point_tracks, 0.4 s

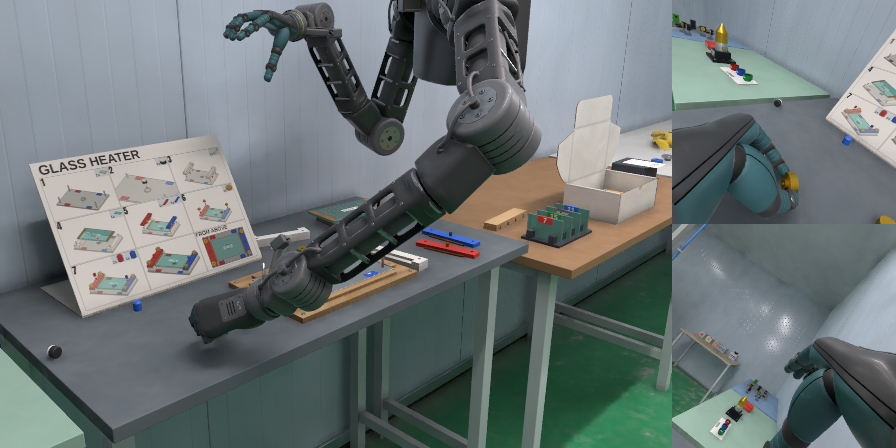R -161 -331 1316, -42 85 -33, -41 -49 -77, 96, tips 15 -12 123, 21 106 124, 4 106 125, -13 107 122. L -209 170 1122, -30 43 85, 91 -13 38, 10, tips 14 -29 124, 15 -63 126, 7 -45 63, -11 -43 56. Base. Camera 546, 0 -95 -31
0: (280.0, 9.7, 1.355)
1: (267.2, 74.7, 1.360)
2: (237.8, 34.2, 1.271)
3: (0.015, -0.012, 0.123)
4: (0.021, 0.106, 0.124)
5: (0.004, 0.106, 0.125)
6: (-0.013, 0.107, 0.122)
10: (221.2, 300.6, 1.020)
11: (219.2, 322.7, 1.128)
12: (201.6, 326.1, 1.116)
13: (0.014, -0.029, 0.124)
14: (0.015, -0.063, 0.126)
15: (0.007, -0.045, 0.063)
16: (-0.011, -0.043, 0.056)
base: (0.000, 0.000, 0.000)

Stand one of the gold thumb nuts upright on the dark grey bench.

0: (279.8, 9.6, 1.355)
1: (267.0, 74.5, 1.360)
2: (237.6, 34.0, 1.271)
10: (221.7, 314.6, 1.023)
11: (215.8, 332.5, 1.131)
12: (204.1, 334.8, 1.123)
13: (0.016, -0.036, 0.123)
14: (0.016, -0.057, 0.125)
15: (0.007, -0.044, 0.066)
16: (-0.011, -0.042, 0.058)
